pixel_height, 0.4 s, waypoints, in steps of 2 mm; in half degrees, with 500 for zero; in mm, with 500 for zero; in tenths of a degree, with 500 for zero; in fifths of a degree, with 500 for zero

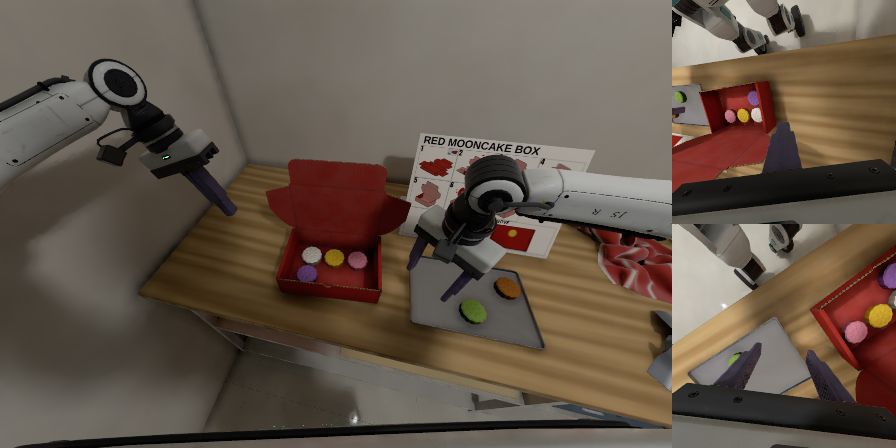R 202 442 236, -1 100 1, -61 -2 79, 80. L -242 356 366, 34 94 -4, -93 34 12, 0. Base. Head -2 48. Camera 1356, 0 74 67, 100 0 0

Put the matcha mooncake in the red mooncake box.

R486301437499500499500 L228208500500500500501 B500500500
